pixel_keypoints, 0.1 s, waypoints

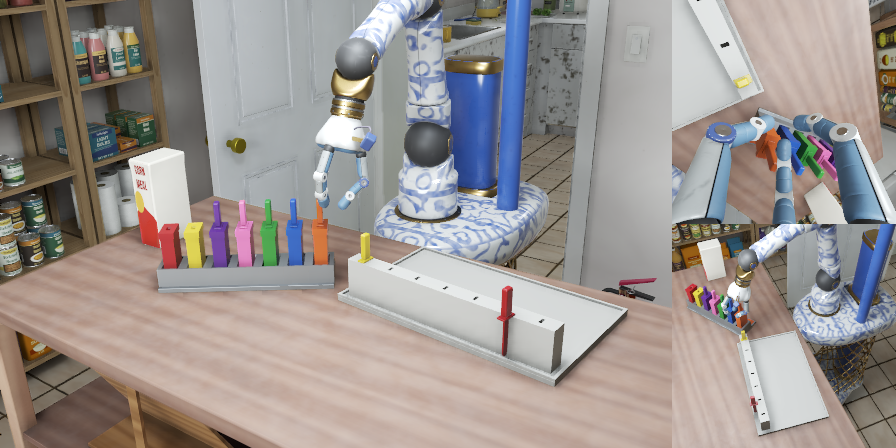R -9 -44 1289, -18 97 13, -98 -18 -1, 26, tips 0 -21 147, 18 11 146, -18 11 146. Base. Camera 1611, -4 -92 -38

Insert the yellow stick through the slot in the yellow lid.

R542383497541486491513476496t500500500i500499500m500499500 B500501500
